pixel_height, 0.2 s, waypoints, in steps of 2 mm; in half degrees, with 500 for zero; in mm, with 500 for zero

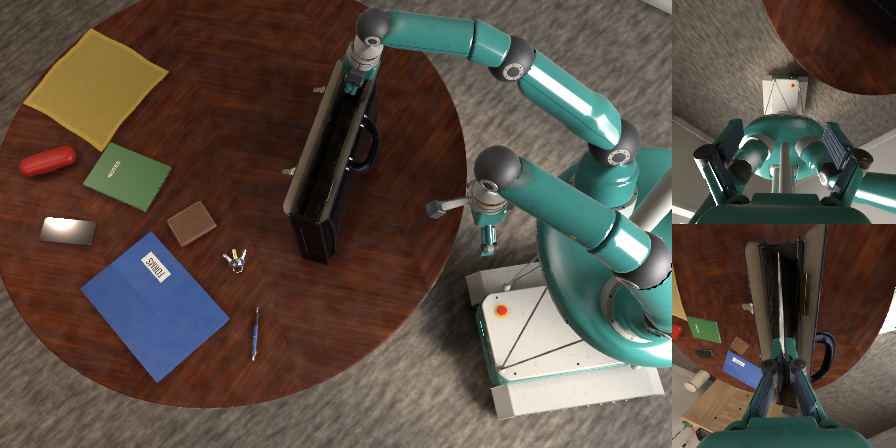R -51 1335 913, -23 97 7, 93 24 -29, 0. L 189 1209 506, 0 100 0, -14 0 99, 96. Camera 2485, -6 92 39, 100 6 0

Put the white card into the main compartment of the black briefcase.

R350087572500500500499 L478225638
